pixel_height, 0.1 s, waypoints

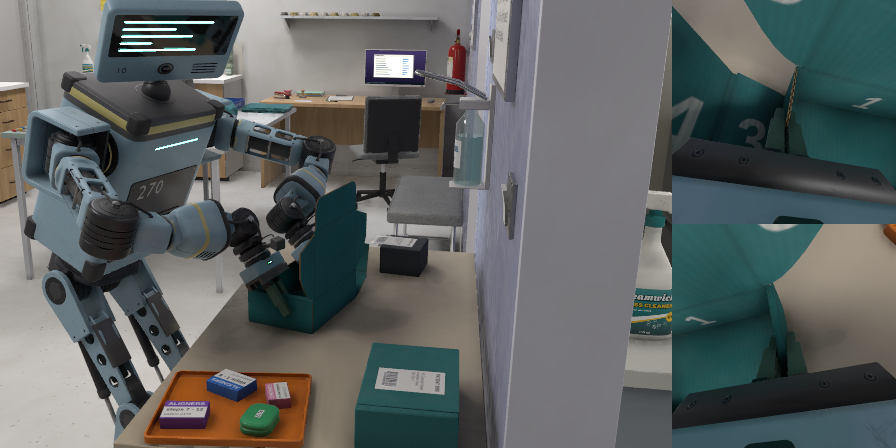R -101 624 1490, 52 82 -24, -43 0 -90, 9. L 9 633 1698, 64 70 -30, -43 0 -90, 2. Base. Camera 672, 0 28 96, 100 -1 0

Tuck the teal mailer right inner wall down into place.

R286316028499502501499 L336280035500500501498 B500499500
